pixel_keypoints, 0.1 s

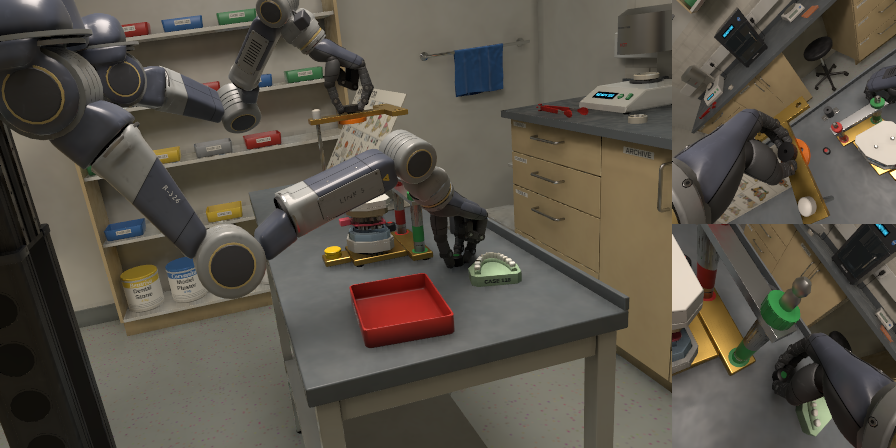R 209 57 953, 14 94 31, 75 -30 59, 14, tips 15 32 124, 24 61 126, 6 62 125, -10 42 56, -22 42 51. L 30 -239 1104, 13 94 31, -97 18 -14, 24, tips 15 -26 124, 24 -64 125, 6 -64 125, -10 -43 56, -22 -42 51. Base. Camera 393, -13 -94 -31

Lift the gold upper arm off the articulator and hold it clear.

R613451501615552505621546496t501517495i498490497m500492497r500500500l501499501 L505217528505309529519305527t502481494i499509498m500508497r500500500l501501501 B500500500
